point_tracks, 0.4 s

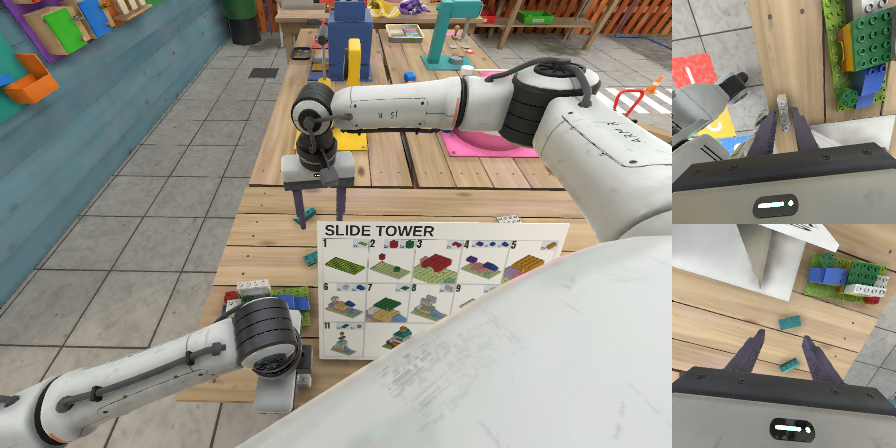R -33 -7 609, 0 64 77, -99 9 -8, 70. L -81 285 502, 0 64 77, 1 -77 64, 29. Base. Head -29 50. Camera 611, 0 -64 -77
0: (317.9, 178.7, 0.517)
1: (340.1, 217.9, 0.612)
2: (300.1, 221.5, 0.605)
10: (282.0, 361.3, 0.409)
11: (292.9, 362.9, 0.517)
12: (289.9, 392.7, 0.486)
base: (0.000, 0.000, 0.000)
head: (-0.502, 0.876)

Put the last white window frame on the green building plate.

0: (317.8, 178.6, 0.516)
1: (340.1, 217.8, 0.612)
2: (300.1, 221.4, 0.605)
10: (282.7, 362.6, 0.415)
11: (292.6, 372.0, 0.514)
12: (291.3, 384.2, 0.501)
